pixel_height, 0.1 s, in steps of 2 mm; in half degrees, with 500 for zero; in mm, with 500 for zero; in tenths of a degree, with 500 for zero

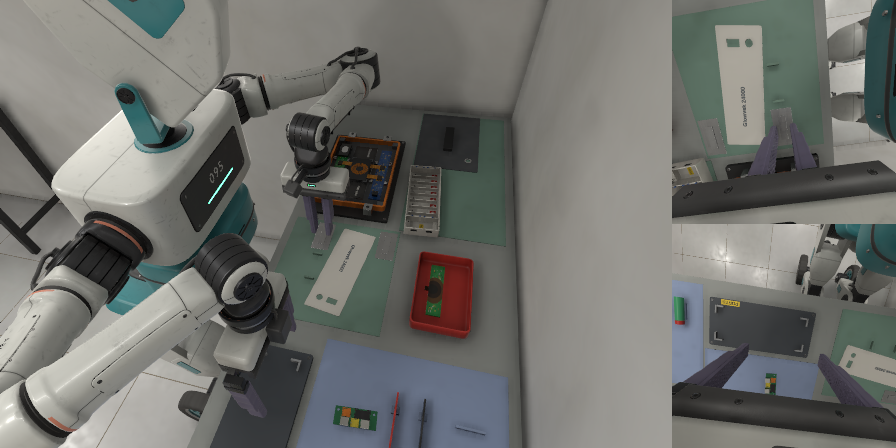R -137 612 256, 0 100 0, 25 0 97, 128. L -76 684 600, 0 100 0, -97 0 25, 23. Base. Camera 1519, -5 75 66, 100 6 0

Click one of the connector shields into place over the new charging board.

R273363453 L321226417499500500500 B500500500
